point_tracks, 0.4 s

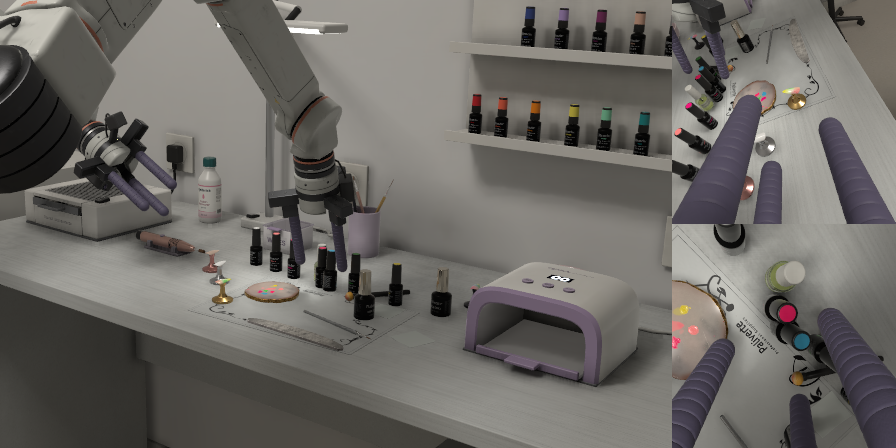R -15 49 1507, 11 85 51, 43 -50 75, 71. L -291 -40 1520, 71 60 -38, -62 28 -73, 50. Camera 501, 3 -97 -26
0: (317.3, 189.1, 1.446)
1: (313.4, 268.3, 1.473)
2: (337.9, 239.1, 1.541)
10: (112.8, 156.9, 1.565)
11: (141.2, 204.2, 1.494)
12: (173.9, 193.1, 1.546)

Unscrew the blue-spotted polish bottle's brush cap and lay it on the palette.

0: (318.1, 198.0, 1.454)
1: (314.4, 276.6, 1.481)
2: (338.6, 247.0, 1.549)
10: (112.8, 156.8, 1.565)
11: (141.2, 204.2, 1.494)
12: (173.8, 193.1, 1.545)
